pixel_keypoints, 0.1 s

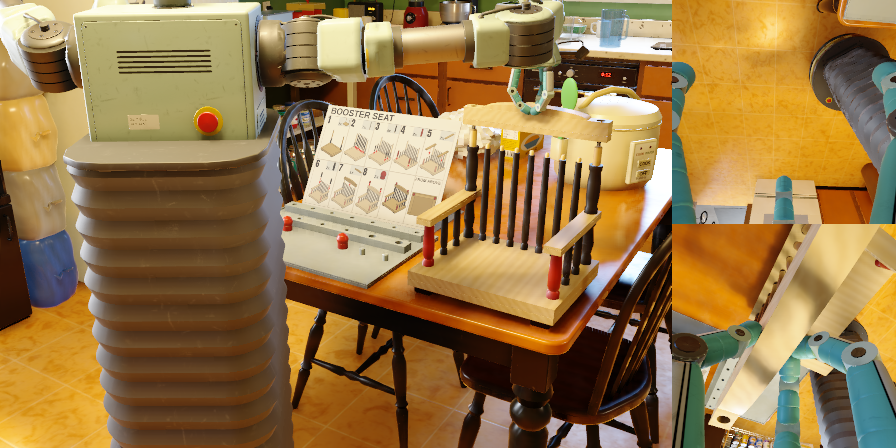R 412 -240 1523, 3 93 37, -60 31 -74, 18, tips 0 -28 146, 7 9 142, -6 9 142. L -512 -392 1714, 2 93 36, 100 -1 -2, 142, tips 0 82 147, 71 -41 147, -71 -41 147. Base. Camera 712, -2 -93 -36

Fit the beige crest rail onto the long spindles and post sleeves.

R699246501696331497692334505t500537477i499476491m500475491 L276171500 B500500500
